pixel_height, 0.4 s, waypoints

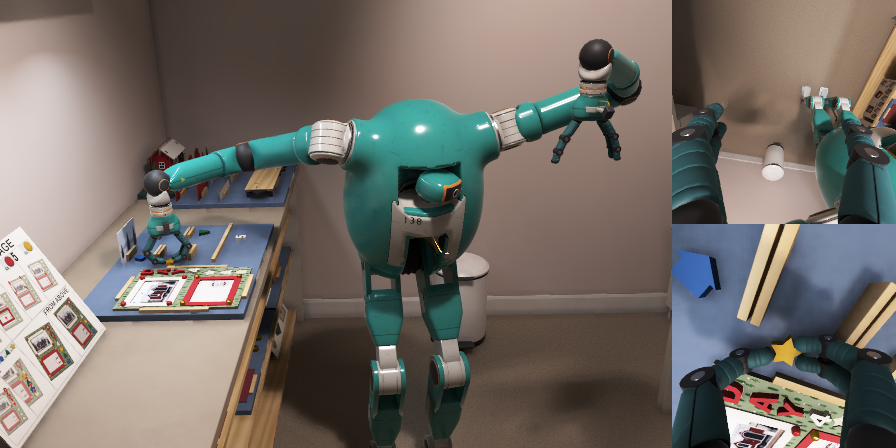R -495 723 1639, 1 100 0, 90 -1 45, 21, tips 0 -20 130, 12 18 130, -12 19 131. L 587 410 1490, 0 100 0, -99 0 -13, 126, tips 0 75 145, 12 -74 147, -12 -74 147. Base. Camera 745, -1 35 93, 100 3 0

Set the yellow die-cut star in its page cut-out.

R168261025500500500492t500504500i500496500m500495500 L585154335 B500500500
